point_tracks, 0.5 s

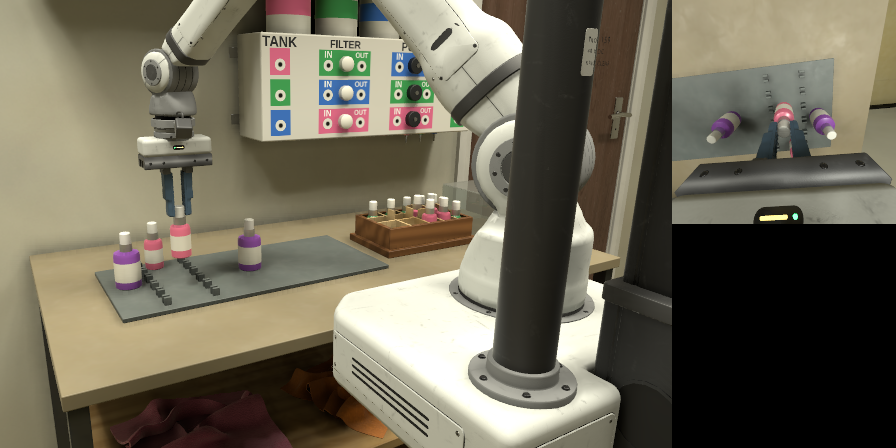R -268 -27 962, -1 96 27, -86 12 -49, 17. Base. Camera 382, 2 -96 -26
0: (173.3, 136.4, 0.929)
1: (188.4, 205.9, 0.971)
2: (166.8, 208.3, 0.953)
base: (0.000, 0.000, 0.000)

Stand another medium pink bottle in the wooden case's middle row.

0: (227.7, 102.8, 0.975)
1: (235.6, 171.0, 1.012)
2: (224.9, 171.9, 1.002)
